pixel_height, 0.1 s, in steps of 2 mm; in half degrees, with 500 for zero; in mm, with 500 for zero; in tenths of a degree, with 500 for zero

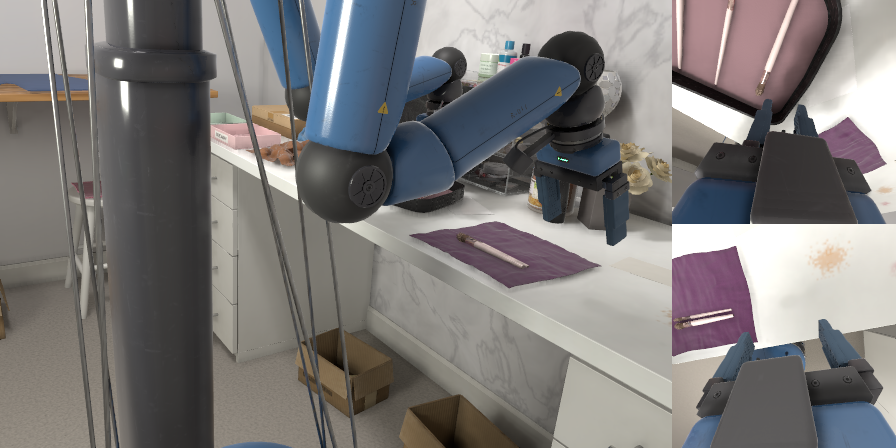R 351 242 776, 32 93 20, 51 0 -86, 94. L 228 301 1240, -1 100 -1, 92 0 -40, 34. Base. Camera 1126, 2 32 95, 100 -6 0

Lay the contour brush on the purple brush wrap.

R581220442 L431175407501513499500 B500500500
